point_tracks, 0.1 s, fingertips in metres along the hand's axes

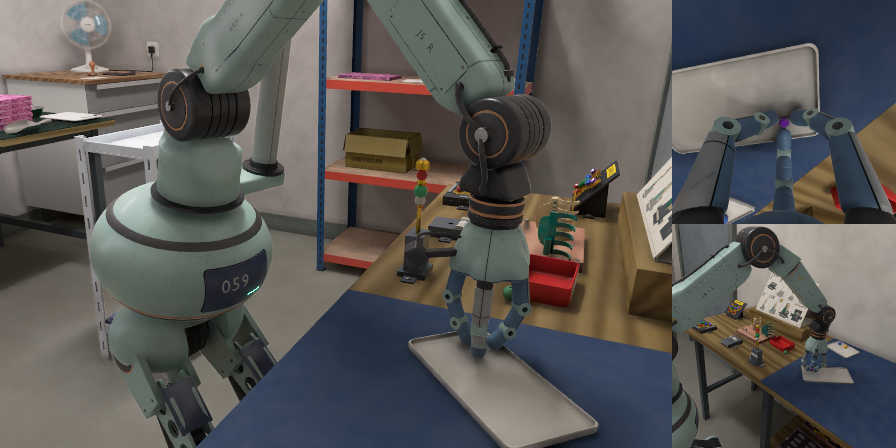R 174 139 701, -2 95 33, 33 -30 89, 18, tips 0 -17 146, 15 9 146, -14 8 146. Base. Camera 1172, 2 -95 -32
0: (490.5, 245.7, 0.662)
1: (477.8, 346.3, 0.684)
2: (481.4, 331.3, 0.718)
3 thumb: (0.000, -0.017, 0.146)
4 index: (0.015, 0.009, 0.146)
5 middle: (-0.014, 0.008, 0.146)
base: (0.000, 0.000, 0.000)

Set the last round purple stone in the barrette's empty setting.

0: (490.3, 245.4, 0.662)
1: (478.0, 345.1, 0.686)
2: (481.1, 332.1, 0.715)
3 thumb: (0.000, -0.012, 0.146)
4 index: (0.011, 0.007, 0.146)
5 middle: (-0.010, 0.006, 0.146)
